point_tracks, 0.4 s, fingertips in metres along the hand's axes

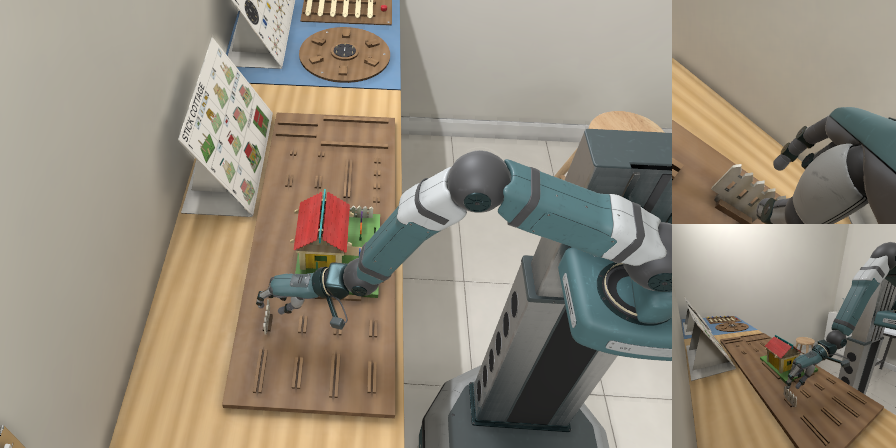R -135 182 1381, -40 54 74, -89 -41 -19, 14, tips 15 29 124, 21 75 125, 5 40 64. Base. Camera 1258, 1 -65 -76
0: (292.9, 280.1, 1.292)
1: (280.6, 308.5, 1.385)
2: (266.6, 302.7, 1.378)
3 thumb: (0.015, 0.029, 0.124)
4 index: (0.021, 0.075, 0.125)
5 middle: (0.005, 0.040, 0.064)
base: (0.000, 0.000, 0.000)

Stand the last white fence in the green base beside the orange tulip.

0: (291.9, 283.2, 1.299)
1: (279.3, 311.4, 1.391)
2: (265.7, 305.6, 1.384)
